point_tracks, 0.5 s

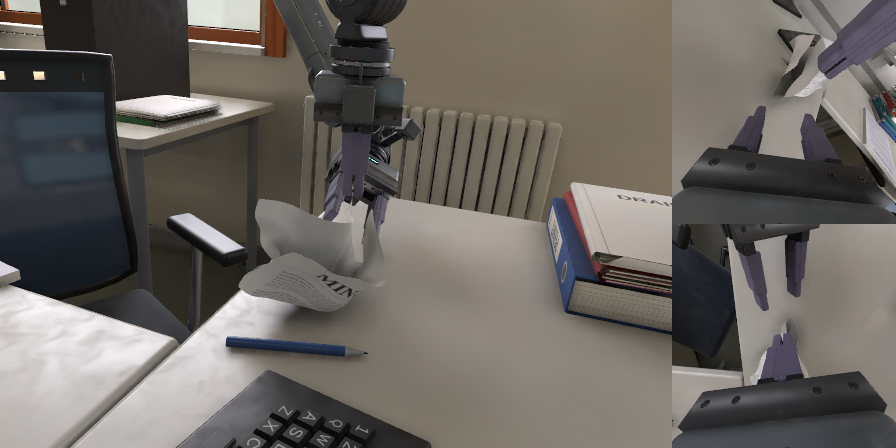R 20 -48 591, -5 93 37, 100 7 -3, 1. L 21 -2 671, -19 71 -68, -85 -46 -24, 51. Base. Camera 291, 7 -93 -36
0: (359.6, 75.7, 0.547)
1: (343.1, 181.6, 0.591)
2: (361.5, 182.8, 0.590)
10: (364.3, 165.1, 0.753)
11: (328.0, 209.3, 0.663)
12: (372.9, 234.1, 0.680)
base: (0.000, 0.000, 0.000)

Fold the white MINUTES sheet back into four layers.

0: (359.6, 75.7, 0.547)
1: (343.7, 181.6, 0.591)
2: (360.8, 182.8, 0.590)
10: (374.2, 173.0, 0.742)
11: (338.6, 227.1, 0.662)
12: (387.4, 236.6, 0.658)
base: (0.000, 0.000, -0.001)
